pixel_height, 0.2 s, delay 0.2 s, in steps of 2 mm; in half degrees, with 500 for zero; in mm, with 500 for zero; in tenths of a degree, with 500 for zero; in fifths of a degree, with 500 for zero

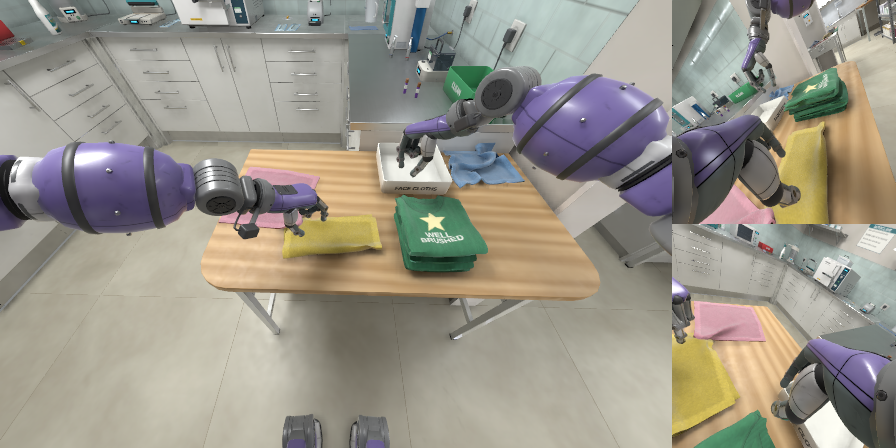R 173 338 441, -11 99 -8, -58 0 82, 12, tips 15 28 124, 15 65 125, 6 44 74, -10 40 66. L -56 412 325, 20 98 7, -81 20 -56, 30, tips 15 -16 124, 15 -78 126, 6 -43 74, -10 -40 66. Base. Head 0 52. Camera 1307, 0 78 62, 100 0 0

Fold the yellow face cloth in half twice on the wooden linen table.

R407166485500500500501t500500500i500500500m500500500r500500500 L321219443495529512508t500506500i500494500r500500500 B500500500
